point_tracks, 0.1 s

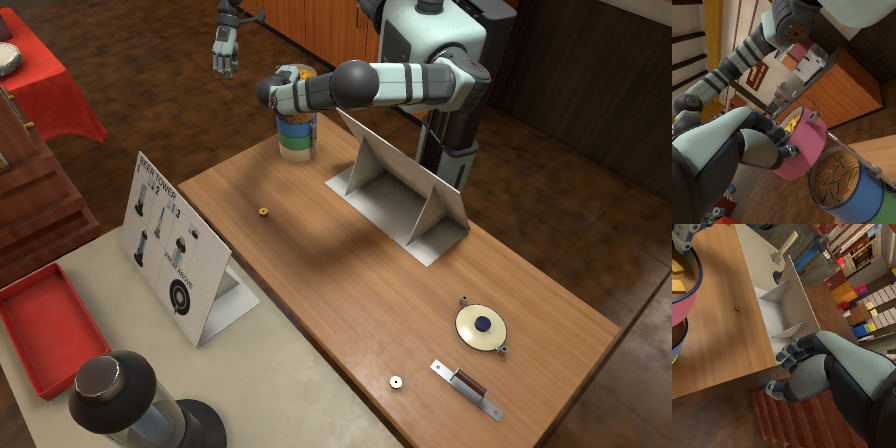R -299 -437 1252, -2 63 77, -24 75 -62, 30, tips 13 18 104, 18 61 106, 3 60 105, -11 61 102. L -112 -375 1214, 8 15 99, -16 98 -13, 0, tips 14 -34 103, 17 -45 105, 4 -42 104, -11 -45 102. Base. Camera 979, 2 -63 -77
0: (223.3, 30.0, 1.159)
1: (234.1, 66.2, 1.267)
2: (227.3, 75.4, 1.236)
3: (0.013, 0.018, 0.104)
4: (0.018, 0.061, 0.106)
5: (0.003, 0.060, 0.105)
6: (-0.011, 0.061, 0.102)
10: (286.6, 66.5, 1.096)
11: (294.3, 91.6, 1.213)
12: (295.5, 84.8, 1.215)
13: (0.014, -0.034, 0.103)
14: (0.017, -0.045, 0.105)
15: (0.004, -0.042, 0.104)
16: (-0.011, -0.045, 0.102)
base: (0.000, 0.000, 0.000)

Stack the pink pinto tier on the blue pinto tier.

0: (223.5, 29.9, 1.158)
1: (234.2, 66.1, 1.266)
2: (227.5, 75.4, 1.236)
3: (0.012, 0.018, 0.104)
6: (-0.010, 0.061, 0.102)
10: (286.9, 70.6, 1.102)
11: (294.2, 94.9, 1.220)
12: (295.4, 88.1, 1.222)
13: (0.015, -0.060, 0.089)
14: (0.017, -0.027, 0.097)
15: (0.004, -0.037, 0.101)
16: (-0.010, -0.040, 0.100)
